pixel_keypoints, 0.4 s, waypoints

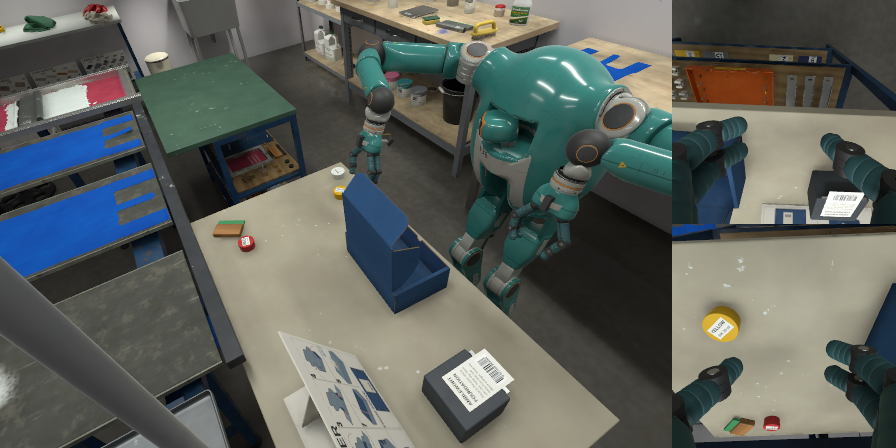R 74 -147 1142, -21 81 54, 51 56 -65, 68, tips 0 -43 145, 12 42 147, -12 42 147. L 442 43 841, -15 79 59, 48 58 -66, 60, tips 0 39 145, 12 -38 147, -12 -38 146. Base. Camera 817, -9 -72 -69

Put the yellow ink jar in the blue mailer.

R519364571504408562516424569t500500500i500500500m500500500 L719461500709545497678510502t500500500i500500500m500500500 B500500500
